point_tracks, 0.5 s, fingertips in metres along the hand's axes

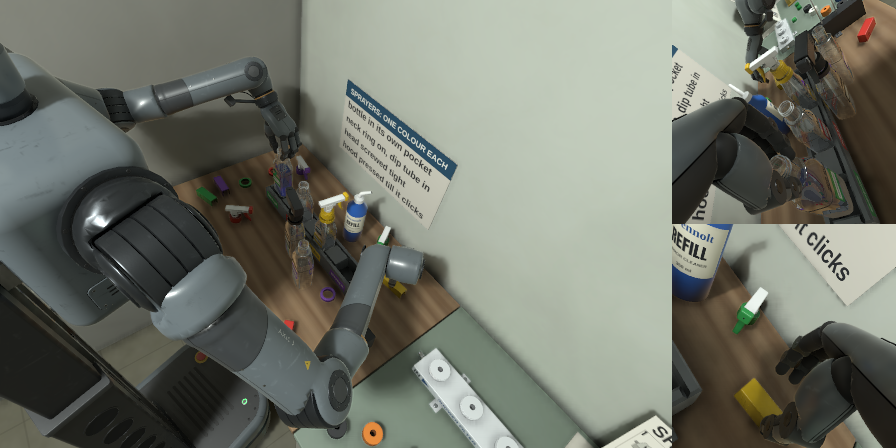R 165 136 1003, -10 63 77, 49 -64 59, 47, tips 17 15 124, 26 78 125, 6 79 125, -15 79 121. L -160 -207 1065, -7 61 79, -75 -55 37, 18, tips 17 -31 123, 25 -64 124, 6 -66 124, -14 -61 121. Base. Camera 907, 9 -64 -77
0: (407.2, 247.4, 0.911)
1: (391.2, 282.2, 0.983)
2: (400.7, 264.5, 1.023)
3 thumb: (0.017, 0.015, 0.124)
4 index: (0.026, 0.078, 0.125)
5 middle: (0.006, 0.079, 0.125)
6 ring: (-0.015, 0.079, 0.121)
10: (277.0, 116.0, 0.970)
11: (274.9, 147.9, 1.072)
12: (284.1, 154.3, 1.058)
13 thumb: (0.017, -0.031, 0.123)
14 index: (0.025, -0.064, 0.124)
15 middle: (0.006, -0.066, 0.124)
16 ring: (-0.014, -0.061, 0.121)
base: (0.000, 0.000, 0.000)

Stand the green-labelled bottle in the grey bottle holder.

0: (407.1, 247.4, 0.910)
1: (391.1, 282.2, 0.983)
2: (400.6, 264.4, 1.022)
3 thumb: (0.016, 0.015, 0.123)
6 ring: (-0.016, 0.079, 0.121)
10: (276.9, 116.9, 0.972)
11: (276.6, 149.9, 1.071)
12: (282.2, 153.8, 1.062)
13 thumb: (0.019, -0.047, 0.118)
14 index: (0.024, -0.055, 0.121)
15 middle: (0.006, -0.060, 0.122)
